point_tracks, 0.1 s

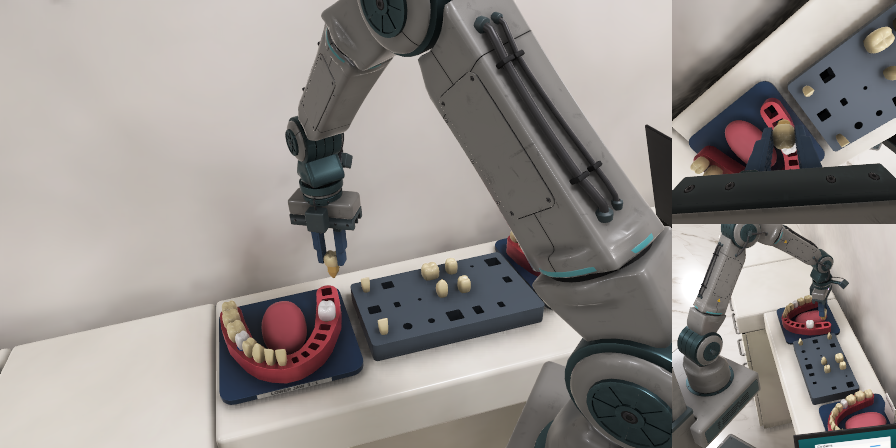R -7 56 864, 11 85 52, 93 9 -35, 25. Base. Camera 627, -11 -85 -52
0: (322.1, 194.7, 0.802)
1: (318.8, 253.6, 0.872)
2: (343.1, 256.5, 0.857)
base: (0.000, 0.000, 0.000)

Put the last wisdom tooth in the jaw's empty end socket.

0: (313.6, 193.4, 0.809)
1: (317.1, 253.7, 0.873)
2: (328.4, 253.0, 0.871)
